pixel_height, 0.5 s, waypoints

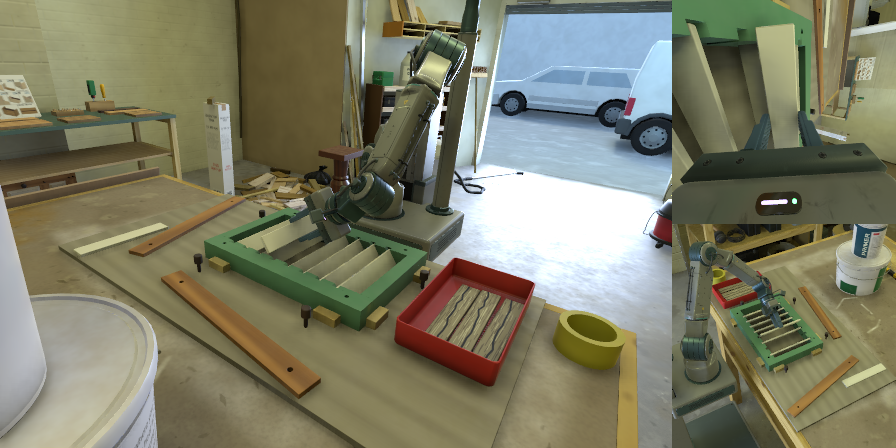R -68 374 830, -67 57 48, -47 -82 33, 39. Base. Camera 463, 2 40 92, 100 -4 0

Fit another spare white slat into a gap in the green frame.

R303235071500500500486 B500500500
